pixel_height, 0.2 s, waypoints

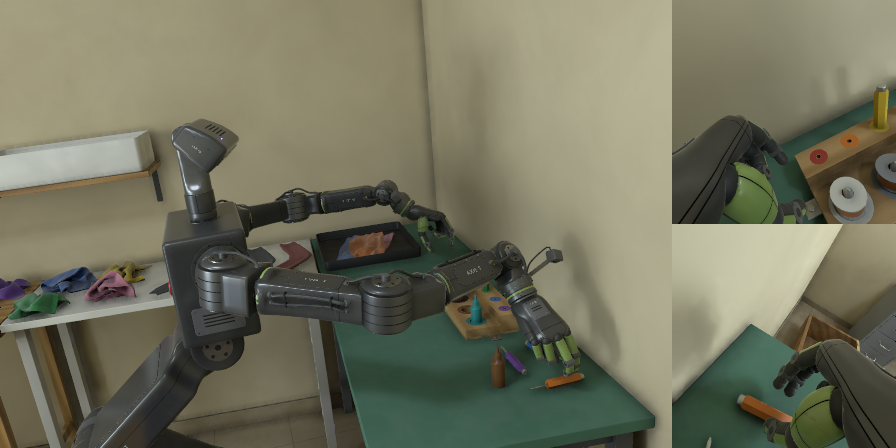R 361 614 958, 22 98 -1, 21 -5 -98, 30, tips 15 24 125, 23 70 126, 6 70 125, -10 40 66, -22 39 59. L 235 559 1531, 18 92 -34, -98 18 -5, 25, tips 15 -19 124, 15 -75 125, 6 -43 74, -10 -40 66, -21 -39 60. Base. Camera 663, -4 29 96, 99 12 0

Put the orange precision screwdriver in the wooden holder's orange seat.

R561364043500500501501t500500500i500500500m500501500r500500500l500500500 L440245104500500500499t500500499i500499500m500500500r500500500l500500500 B500500500
